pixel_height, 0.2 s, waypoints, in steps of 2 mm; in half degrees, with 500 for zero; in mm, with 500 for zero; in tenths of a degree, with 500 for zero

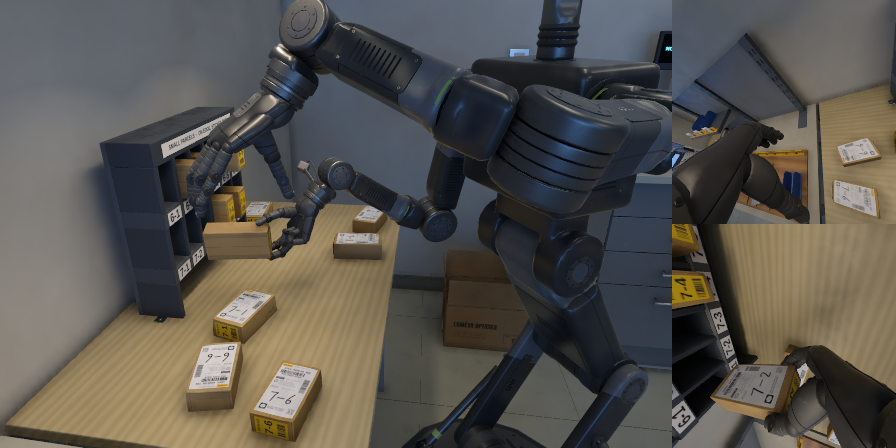R -177 440 956, -81 12 -57, -1 98 22, 71, tips 15 6 124, 24 92 125, 6 92 125, -10 42 56, -22 41 51. L -127 209 584, 0 100 0, 94 0 33, 96, tips 15 12 123, 21 -106 124, 4 -106 125, -13 -107 122, -28 -104 102. Base. Camera 1412, -1 40 92, 100 3 0

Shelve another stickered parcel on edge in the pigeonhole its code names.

R257231487481517501485t501522498i499488500m500490499r500500500l500500500 L244196601t500500500 B500500500
